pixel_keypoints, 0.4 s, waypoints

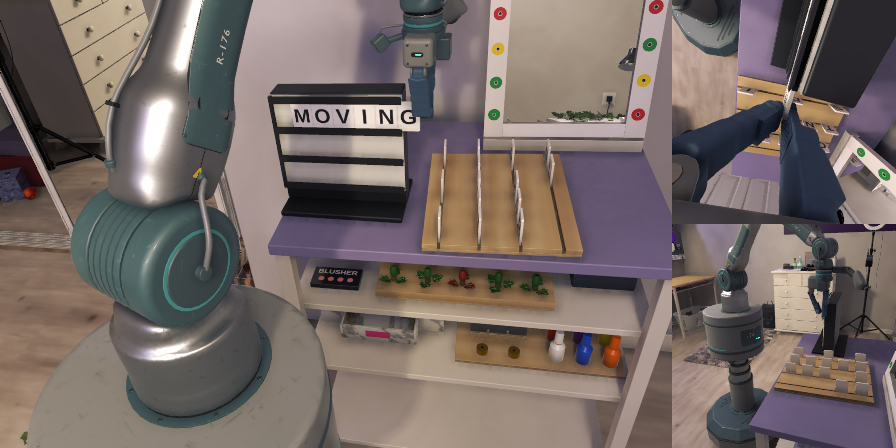R 154 -197 971, 10 81 59, 28 -59 76, 3. Camera 638, -11 -80 -58

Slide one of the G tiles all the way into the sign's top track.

R580232502580336504581329500
